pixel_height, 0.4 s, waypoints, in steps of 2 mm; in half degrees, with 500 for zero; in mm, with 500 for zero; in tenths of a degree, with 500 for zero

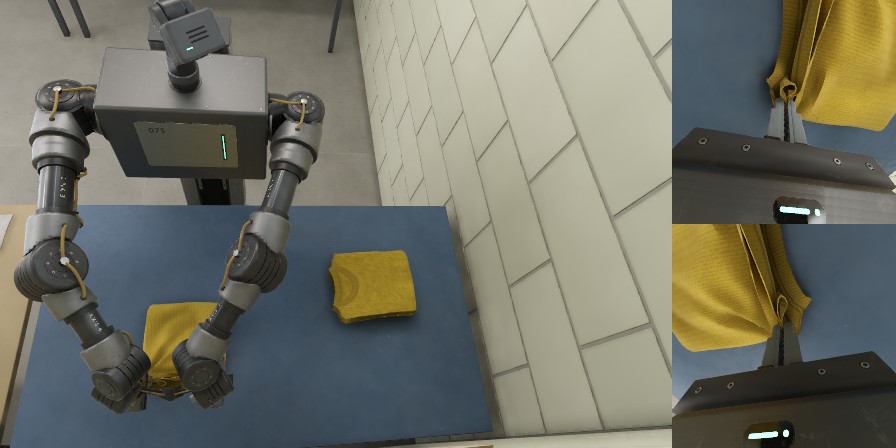R -288 1245 161, 4 98 22, 7 21 -97, 3. L -123 1244 173, -7 98 21, -6 -21 97, 3. Base. Camera 2075, 13 88 45, 99 -15 0

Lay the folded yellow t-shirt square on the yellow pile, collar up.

R146384414490500499537 L214380414489500499537 B500500500
